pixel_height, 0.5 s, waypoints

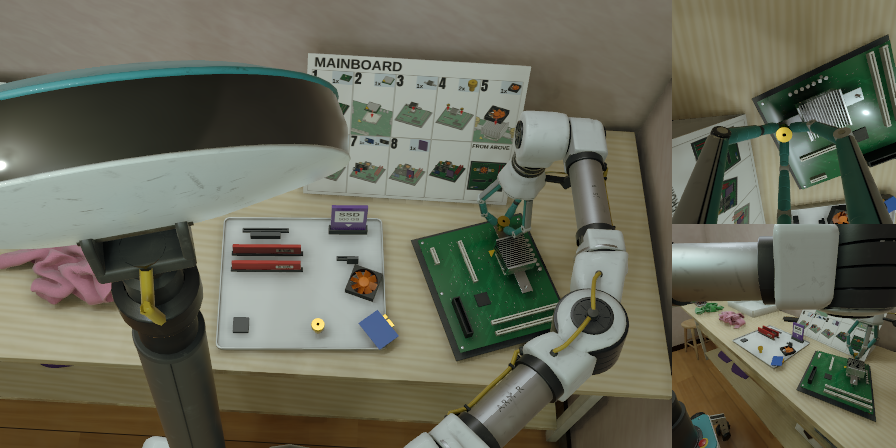R 369 1404 784, 0 100 0, -62 0 -78, 18, tips 0 -15 199, 13 8 199, -14 8 199. Base. Camera 1472, 3 88 48, 100 -3 0

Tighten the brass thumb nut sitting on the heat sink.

R503220070500655500485t500512496i483491493m515487493 B500500500
